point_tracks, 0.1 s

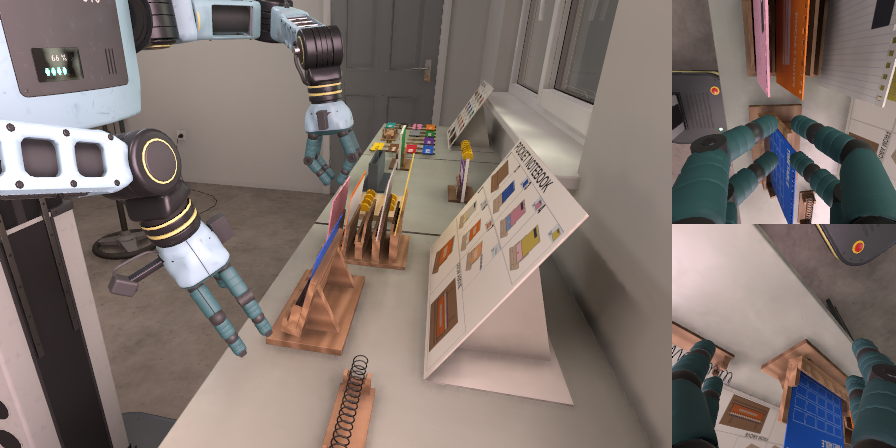R -139 111 558, 29 77 56, -58 -33 75, 112, tips 19 -66 131, 19 66 131, -19 66 131, -19 -66 131. L -1 -92 802, 12 93 36, 97 -3 -24, 10, tips 19 13 131, 19 -13 131, -19 -13 131, -19 13 131. Base. Camera 434, 1 -92 -39
0: (182.7, 239.2, 0.490)
1: (249.9, 335.2, 0.509)
2: (209.6, 286.4, 0.607)
3: (0.019, -0.066, 0.131)
4: (0.019, 0.066, 0.131)
5: (-0.019, 0.066, 0.131)
6: (-0.019, -0.066, 0.131)
10: (326.3, 108.1, 0.759)
11: (342.1, 173.4, 0.798)
12: (326.5, 174.3, 0.806)
13: (0.019, 0.013, 0.131)
14: (0.019, -0.013, 0.131)
15: (-0.019, -0.013, 0.131)
16: (-0.019, 0.013, 0.131)
base: (0.000, 0.000, 0.000)

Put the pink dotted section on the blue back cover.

0: (182.7, 239.2, 0.490)
1: (249.8, 335.3, 0.509)
2: (209.6, 286.5, 0.607)
10: (331.2, 109.7, 0.828)
11: (346.0, 169.6, 0.867)
12: (331.5, 170.5, 0.875)
13: (0.019, 0.013, 0.130)
16: (-0.019, 0.014, 0.131)
